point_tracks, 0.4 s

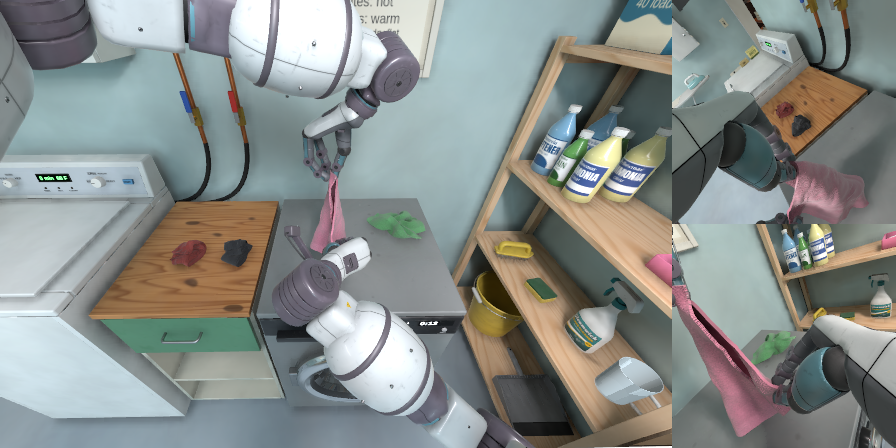R 5 61 660, -24 -2 97, 95 -20 23, 0, tips 21 45 154, 32 65 155, 6 62 155. L -18 -126 622, 0 76 65, 98 14 -17, 0, tips 22 -44 154, 30 -61 154, 6 -61 153. Base. Head 0 40. Camera 1517, 0 -76 -64
0: (351.1, 253.3, 0.543)
1: (333.2, 247.9, 0.657)
2: (340.7, 246.1, 0.662)
3: (0.021, 0.045, 0.154)
4: (0.032, 0.065, 0.155)
5: (0.006, 0.062, 0.155)
10: (326.0, 118.8, 0.544)
11: (331.4, 170.7, 0.621)
12: (323.2, 169.8, 0.624)
13: (0.022, -0.044, 0.154)
14: (0.030, -0.061, 0.154)
15: (0.006, -0.061, 0.153)
base: (0.000, 0.000, 0.000)
head: (0.000, 0.700)

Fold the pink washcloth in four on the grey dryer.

0: (362.8, 244.8, 0.533)
1: (338.2, 246.1, 0.642)
2: (345.3, 243.4, 0.649)
3: (0.024, 0.077, 0.141)
4: (0.029, 0.046, 0.147)
5: (0.007, 0.052, 0.150)
10: (321.6, 119.4, 0.549)
11: (327.0, 171.4, 0.623)
12: (319.6, 169.6, 0.629)
13: (0.025, -0.075, 0.142)
14: (0.028, -0.042, 0.146)
15: (0.007, -0.055, 0.150)
